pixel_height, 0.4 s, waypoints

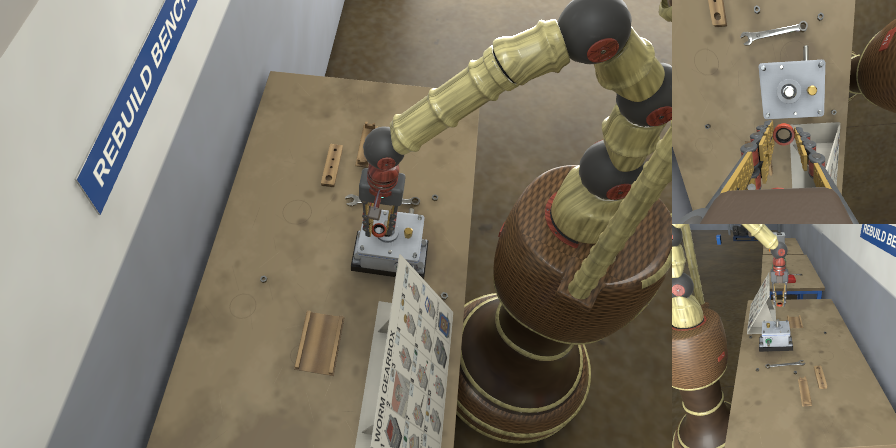R 57 1208 751, -1 100 -2, 98 1 -19, 33. Base. Camera 1465, -3 85 53, 100 4 0

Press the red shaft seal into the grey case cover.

R386214212501503499467 B500500500
